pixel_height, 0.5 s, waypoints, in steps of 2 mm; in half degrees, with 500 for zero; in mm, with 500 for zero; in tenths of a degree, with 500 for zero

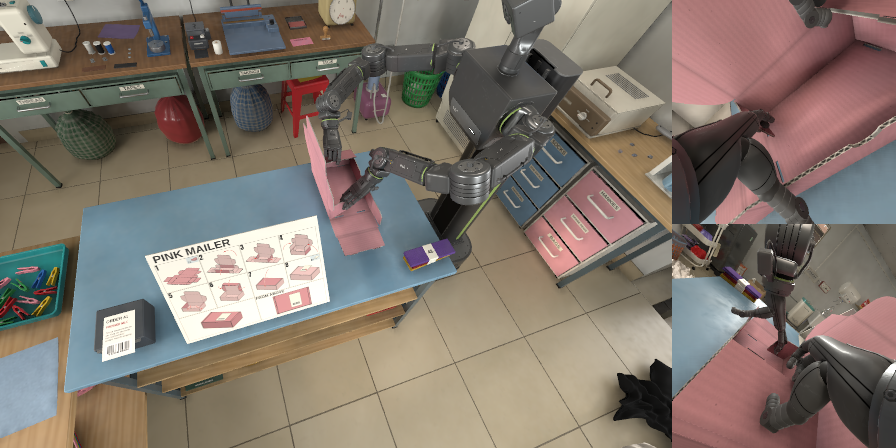R 48 858 823, 4 97 -24, 16 -24 -96, 26, tips 17 12 91, 13 65 91, 5 36 62, -9 34 55, -18 33 50. L 139 919 704, 17 98 7, 90 -18 39, 81, tips 13 31 88, 17 -110 90, 4 -110 91, -11 -111 88, -26 -105 69. Base. Camera 1777, 5 84 54, 100 -6 0

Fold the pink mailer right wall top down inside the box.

R328135484500500500501t498500500i500500500m500501500r500500500l500500500 L358197428502500495500t500500501i500500500m499501501r502501501l500500500 B500500500
